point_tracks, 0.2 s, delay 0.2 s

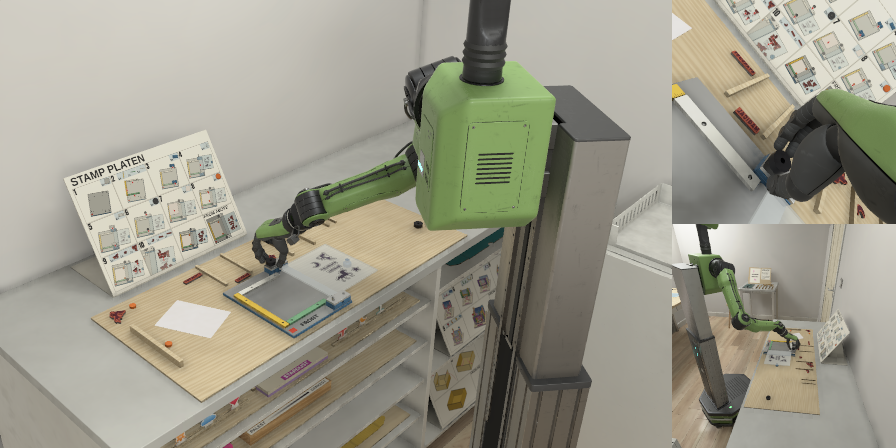R -158 88 1917, -2 77 64, -88 -32 35, 29, tips 15 25 124, 24 68 125, 6 69 125, -10 40 66. Base. Camera 1067, 2 -87 -49
0: (269.0, 221.3, 1.840)
1: (279.0, 262.2, 1.909)
2: (262.1, 255.6, 1.926)
3: (0.015, 0.025, 0.124)
4: (0.024, 0.068, 0.125)
5: (0.006, 0.069, 0.125)
6: (-0.010, 0.040, 0.066)
base: (0.000, 0.000, 0.000)

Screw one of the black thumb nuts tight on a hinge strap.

0: (268.5, 221.3, 1.841)
1: (276.8, 261.6, 1.910)
2: (263.7, 256.2, 1.925)
3: (0.015, 0.030, 0.124)
4: (0.024, 0.063, 0.125)
5: (0.006, 0.065, 0.125)
6: (-0.010, 0.041, 0.065)
